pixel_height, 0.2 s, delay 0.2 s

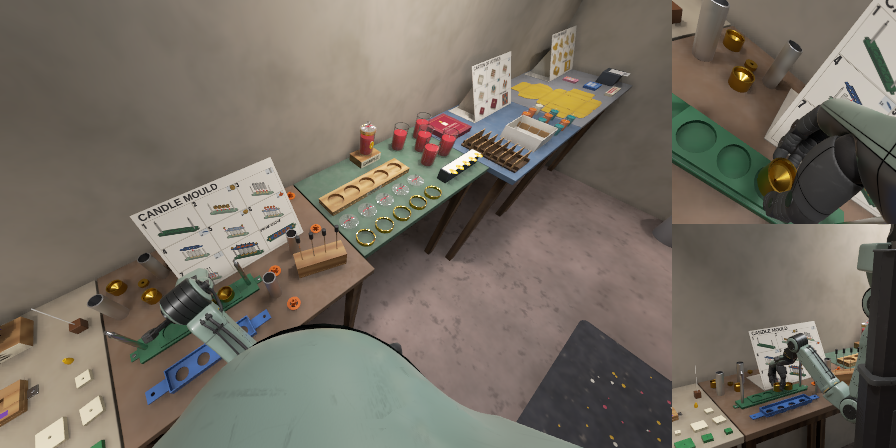R -385 696 266, 0 100 0, -61 0 79, 37, tips 19 27 149, 31 83 150, 8 84 150, -13 52 67. Base. Camera 749, 0 78 63, 100 0 0

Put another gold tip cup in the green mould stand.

R206303040500500500485t501512498i499494499m500496499r500499500 B500500500
